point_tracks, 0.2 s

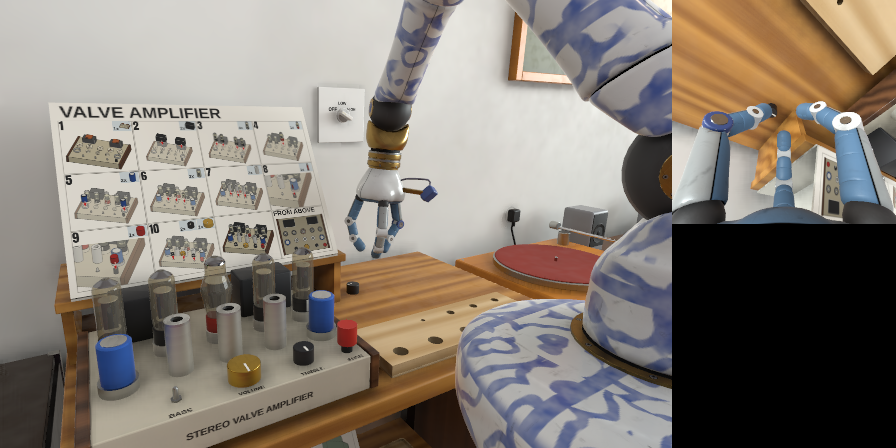R 72 43 802, -9 97 22, -82 5 -57, 34, tips 0 -25 147, 21 13 147, -22 13 146. Base. Camera 1151, 1 -97 -25
0: (380.3, 182.6, 0.776)
1: (383.6, 244.5, 0.817)
2: (361.9, 246.8, 0.787)
3: (0.000, -0.025, 0.147)
4: (0.021, 0.013, 0.147)
5: (-0.022, 0.013, 0.146)
base: (0.000, 0.000, 0.000)

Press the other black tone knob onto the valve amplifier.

0: (365.6, 192.2, 0.809)
1: (369.1, 251.3, 0.850)
2: (346.9, 253.1, 0.822)
3: (0.000, -0.025, 0.146)
4: (0.021, 0.012, 0.147)
